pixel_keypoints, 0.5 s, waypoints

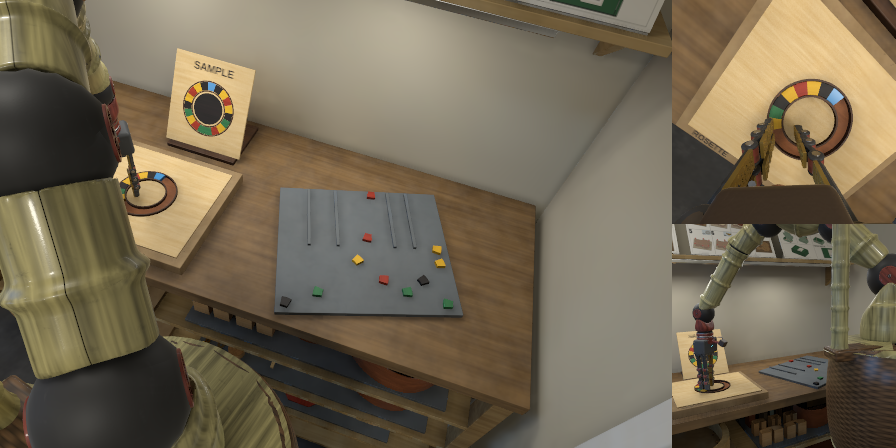R -493 -78 1064, -12 64 76, 90 -26 36, 32. Base. Camera 1768, 11 -63 -76

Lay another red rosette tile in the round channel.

R367408502362471499382456506 B500500500
